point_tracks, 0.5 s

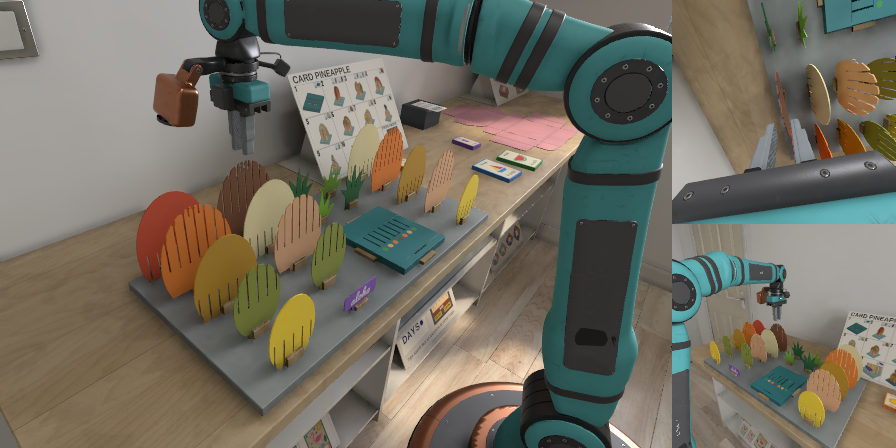R -173 -146 771, -6 85 53, 75 39 -53, 20. Camera 520, 6 -84 -53
0: (237.5, 77.8, 0.707)
1: (235.0, 141.2, 0.782)
2: (248.7, 147.4, 0.760)

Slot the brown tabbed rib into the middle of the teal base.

0: (238.6, 97.6, 0.725)
1: (236.1, 157.8, 0.800)
2: (249.5, 164.4, 0.778)
